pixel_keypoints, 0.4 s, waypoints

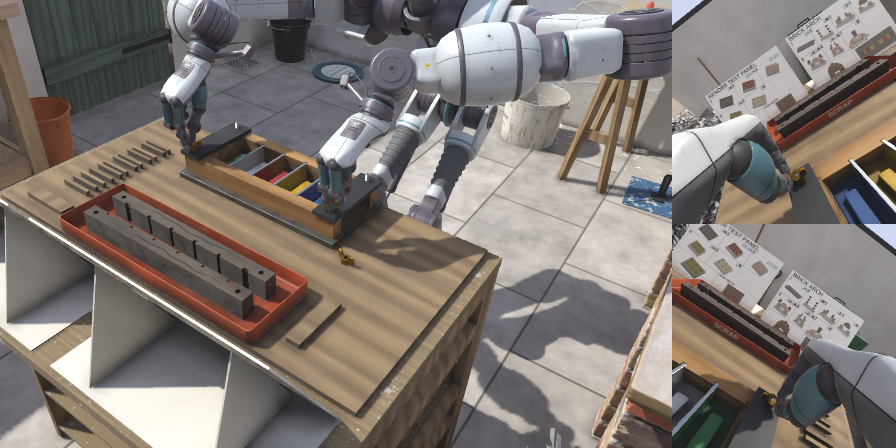R -329 -193 1303, -9 84 54, -56 40 -72, 0, tips 21 46 153, 25 67 155, 9 55 79. L 0 -46 1126, -9 84 54, 57 -40 72, 0, tips 21 -48 153, 24 -69 155, 9 -56 78. Base. Camera 1571, 4 -80 -60

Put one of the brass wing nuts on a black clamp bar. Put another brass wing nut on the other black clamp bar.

R348290500355365502346371498t501492499i499509499m500500504 L505377500503458502495466498t501508500i499492500m500502503 B500500500
